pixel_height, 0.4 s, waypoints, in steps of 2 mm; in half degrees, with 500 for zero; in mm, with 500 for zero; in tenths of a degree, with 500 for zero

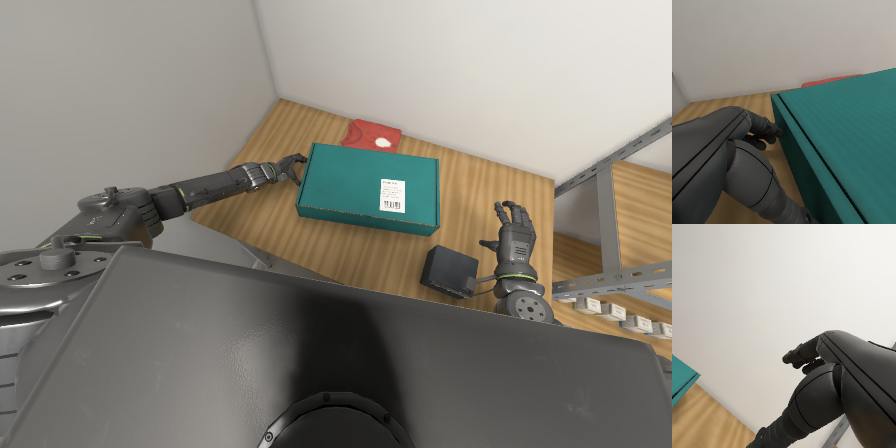R 361 474 210, 17 67 73, 15 -75 65, 81, tips 13 -11 103, 18 86 105, 3 90 105, -11 90 102, -24 88 86. L -111 641 479, 60 80 7, -12 17 -98, 81, tips 12 11 103, 17 -89 104, 4 -90 105, -10 -90 102, -24 -88 86. Base. Camera 1490, 0 91 41, 100 0 0

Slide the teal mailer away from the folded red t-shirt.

R491223508500500500500t500500500i500504498m500500500r500500500l500500500 L314173425498501500500t502499500i500500500m500500500r500500500l500500500 B500500500
